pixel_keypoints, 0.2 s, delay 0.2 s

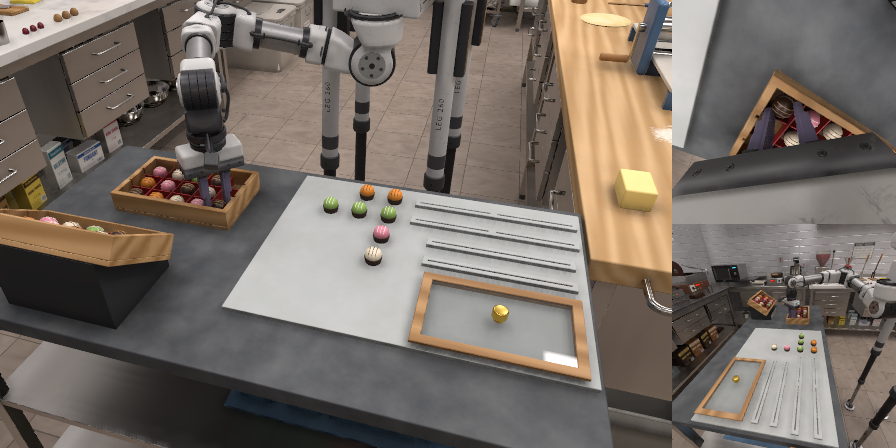R -229 -46 1016, 0 80 60, -88 29 -39, 27. Base. Camera 603, 0 -81 -59

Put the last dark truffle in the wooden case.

R372379500397456502365469497 B500500500
